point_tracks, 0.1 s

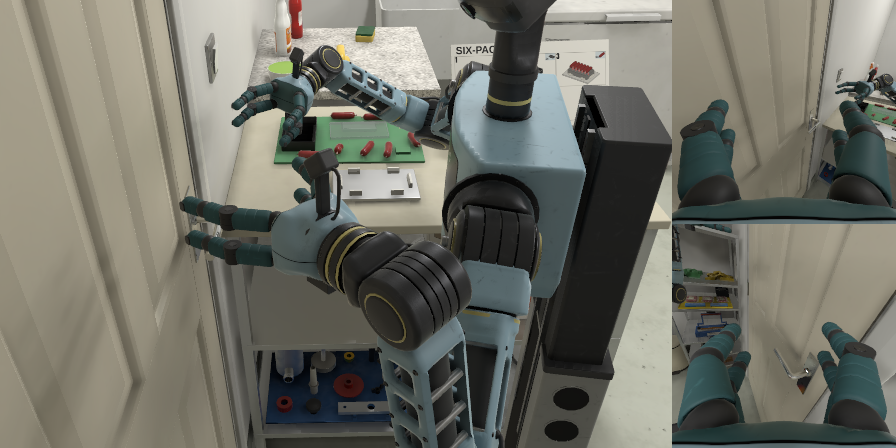R -130 -183 1126, -46 60 -65, -88 -39 26, 86, tips 19 -54 134, 19 49 136, -19 49 136, -19 -49 136. L -85 -23 641, -66 -36 66, 75 -34 57, 112, tips 19 66 131, 19 -66 131, -19 -66 131, -19 66 131. Base. Camera 817, -1 -82 -57
0: (295.7, 89.3, 1.204)
1: (287.7, 131.0, 1.112)
2: (237.0, 110.0, 1.140)
3: (0.019, -0.054, 0.134)
4: (0.019, 0.049, 0.136)
5: (-0.019, 0.049, 0.136)
6: (-0.019, -0.049, 0.136)
10: (329.6, 245.3, 0.562)
11: (302.0, 180.5, 0.678)
12: (195.1, 222.6, 0.603)
13: (0.019, 0.066, 0.131)
14: (0.019, -0.066, 0.131)
15: (-0.019, -0.066, 0.131)
16: (-0.019, 0.066, 0.131)
base: (0.000, 0.000, 0.000)

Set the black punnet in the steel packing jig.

0: (300.8, 86.0, 1.239)
1: (281.8, 128.1, 1.151)
2: (236.4, 102.6, 1.197)
3: (0.019, -0.058, 0.133)
4: (0.019, 0.055, 0.133)
5: (-0.019, 0.055, 0.133)
6: (-0.019, -0.055, 0.133)
10: (329.4, 245.5, 0.562)
11: (301.7, 180.7, 0.678)
12: (194.9, 222.8, 0.603)
